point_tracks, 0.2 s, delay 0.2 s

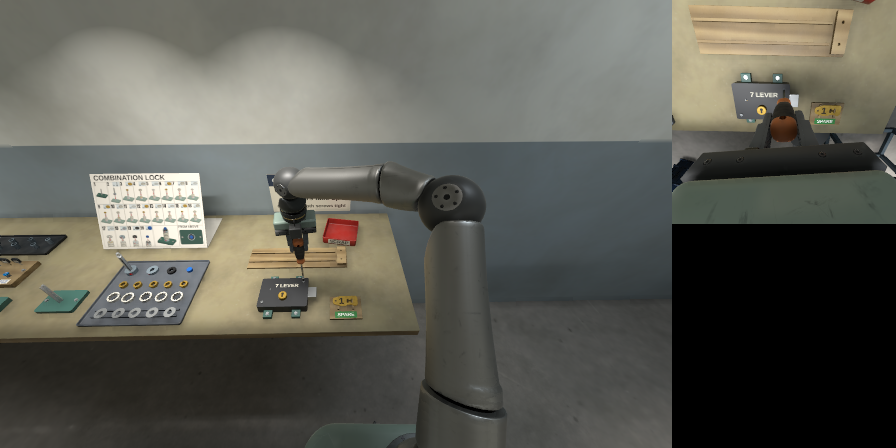R -111 68 750, 0 75 66, 99 -8 10, 31. Camera 750, 0 -76 -65
0: (293.5, 215.0, 0.671)
1: (289.3, 246.6, 0.748)
2: (306.4, 245.0, 0.753)

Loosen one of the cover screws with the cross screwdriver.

0: (295.0, 216.0, 0.675)
1: (292.9, 250.2, 0.744)
2: (304.4, 243.2, 0.766)
